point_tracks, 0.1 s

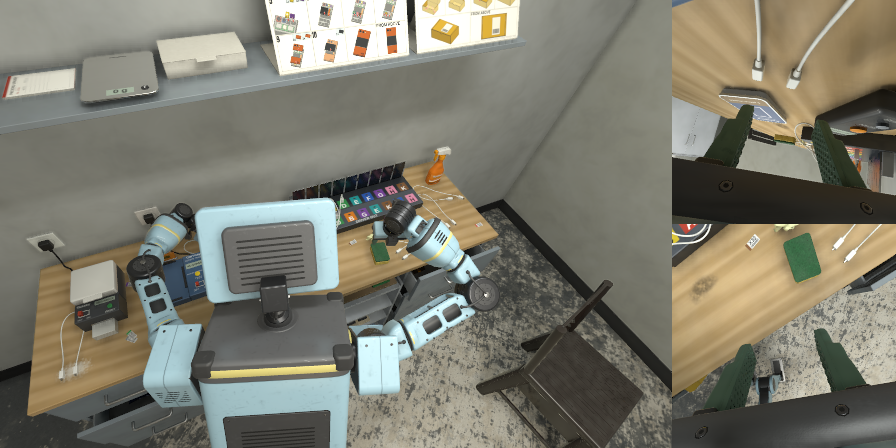R 165 59 1152, -9 39 92, 100 0 10, 56. L -453 71 1394, 72 52 47, 14 -77 63, 56. Base. Camera 2036, 6 -62 -78
0: (391.5, 227.0, 1.042)
1: (372.0, 240.1, 1.148)
2: (393.8, 240.0, 1.156)
10: (200.1, 225.4, 1.338)
11: (229.3, 232.9, 1.418)
12: (223.0, 247.6, 1.370)
base: (0.000, 0.000, 0.000)

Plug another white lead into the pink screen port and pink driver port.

0: (391.5, 227.1, 1.042)
1: (372.0, 240.2, 1.148)
2: (393.8, 240.1, 1.156)
10: (200.8, 227.2, 1.347)
11: (229.8, 234.6, 1.427)
12: (223.6, 249.2, 1.380)
